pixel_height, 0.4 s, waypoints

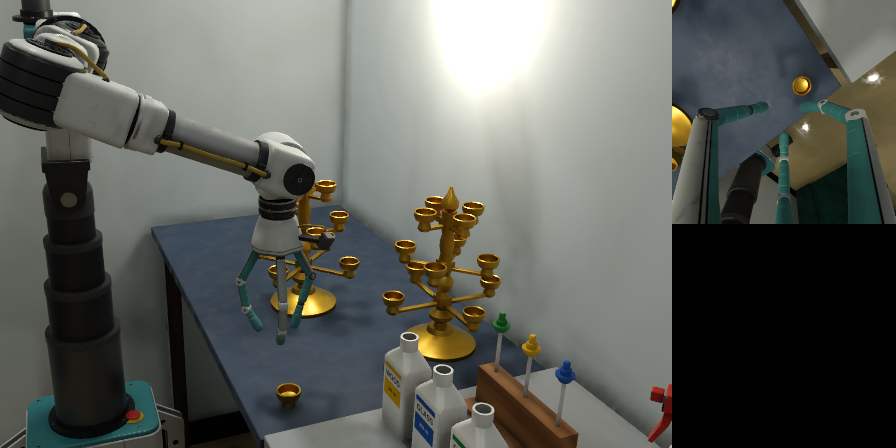R -84 601 1093, -1 100 1, -75 0 -66, 55, tips 0 -34 200, 29 17 199, -29 17 200. Base. Camera 719, 1 35 94, 100 -2 0

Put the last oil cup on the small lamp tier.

R288376054500481499501t500500500i500500500m500500500 B500500500
